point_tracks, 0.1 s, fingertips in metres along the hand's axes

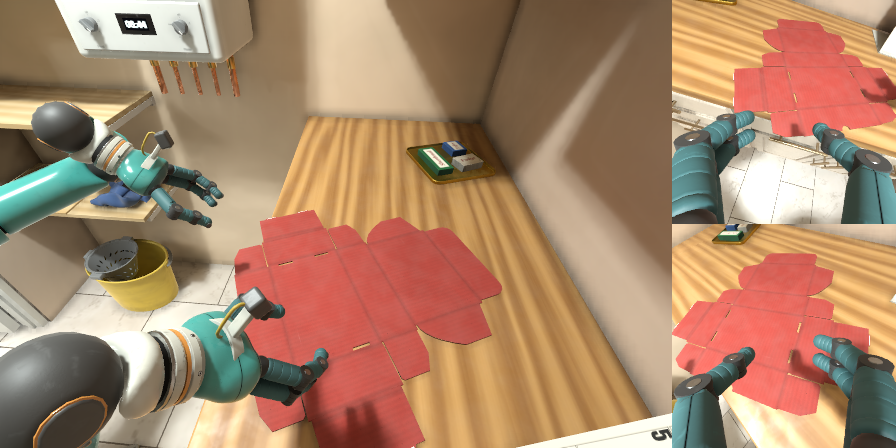R -53 139 393, 51 15 84, 63 60 -49, 64, tips 0 -41 146, 12 40 146, -12 40 146. L -236 -30 584, 74 50 45, 12 56 -82, 64, tips 0 41 146, 12 -40 146, -12 -40 146. Base. Camera 492, 1 -75 -66
0: (209.8, 355.3, 0.292)
1: (273.7, 310.6, 0.413)
2: (312.1, 363.4, 0.372)
3 thumb: (0.000, -0.041, 0.146)
4 index: (0.012, 0.040, 0.146)
5 middle: (-0.012, 0.040, 0.146)
10: (140.4, 169.6, 0.530)
11: (201.8, 219.5, 0.550)
12: (211.2, 195.7, 0.618)
13 thumb: (0.000, 0.041, 0.146)
14 index: (0.012, -0.040, 0.146)
15 middle: (-0.012, -0.040, 0.146)
base: (0.000, 0.000, 0.000)

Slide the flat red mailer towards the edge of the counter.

0: (212.0, 353.3, 0.294)
1: (274.8, 309.6, 0.416)
2: (313.1, 362.0, 0.374)
10: (142.0, 169.4, 0.532)
11: (203.0, 219.3, 0.552)
12: (212.2, 195.6, 0.621)
14 index: (0.012, -0.040, 0.147)
15 middle: (-0.012, -0.040, 0.147)
base: (0.012, 0.014, -0.021)
